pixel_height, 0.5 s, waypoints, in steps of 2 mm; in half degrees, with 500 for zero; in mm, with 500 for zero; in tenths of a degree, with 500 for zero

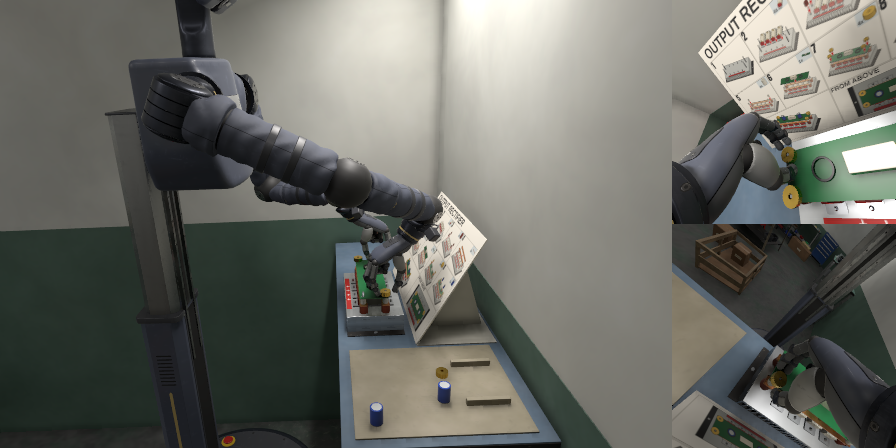R 105 516 1005, 0 100 0, -99 0 -11, 30, tips 15 24 124, 23 69 126, 6 69 125, -10 40 66, -22 39 59. L 99 514 1220, 0 100 0, -96 0 -29, 30, tips 15 -24 124, 24 -69 125, 6 -69 125, -10 -40 66, -22 -39 59. Base. Camera 1475, -1 32 95, 100 4 0

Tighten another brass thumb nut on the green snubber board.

R385288478500494500486t500505500i500492500m500493500r500500500l500500500 L376255479500493501486t500493500i500508500m500507500r500500500l500500500 B500500500
